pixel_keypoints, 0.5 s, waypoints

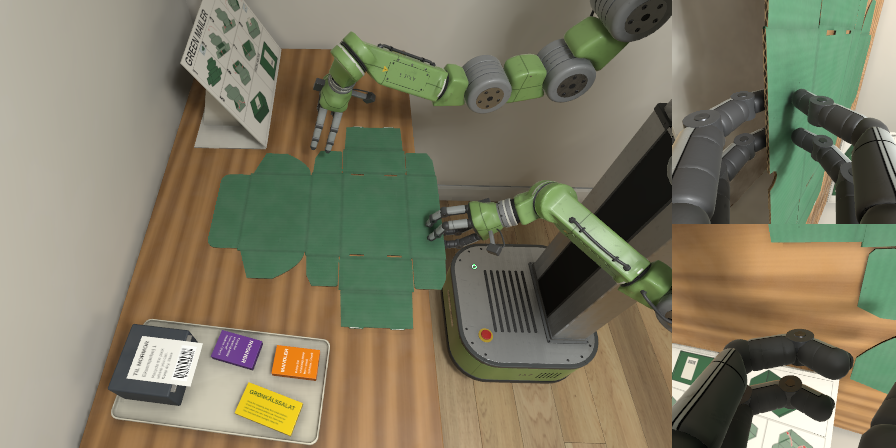R -27 -284 1125, -25 20 95, -13 96 -24, 62, tips 18 25 95, 18 103 128, -18 103 128, -18 22 98. L 228 21 1021, -85 27 45, -53 -48 -70, 10, tips 18 13 146, 18 -13 147, -18 -15 146, -18 15 146. Base. Camera 867, 0 -55 -83

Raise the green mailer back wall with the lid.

R500298500491309501486357499i500500500m500500499r500500500 L650492502597510504600517499t500500500i500503500m500509501r500498499 B500500500
